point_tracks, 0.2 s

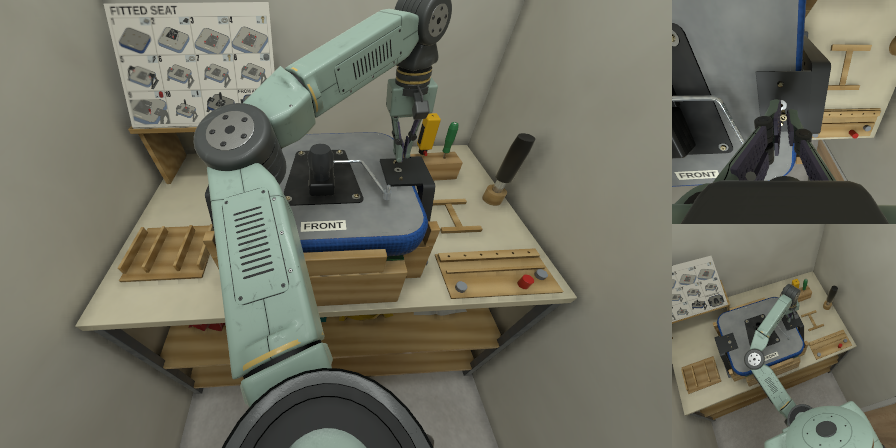R 152 -168 622, 6 67 74, 100 -8 0, 7. Base. Head -4 47. Camera 1328, 0 -68 -73
0: (409.3, 95.6, 0.534)
1: (395.8, 149.7, 0.622)
2: (407.8, 148.8, 0.622)
base: (0.000, 0.000, 0.000)
head: (-0.069, 0.820)

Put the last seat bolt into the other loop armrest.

0: (408.3, 96.3, 0.535)
1: (395.1, 150.2, 0.624)
2: (406.3, 149.3, 0.624)
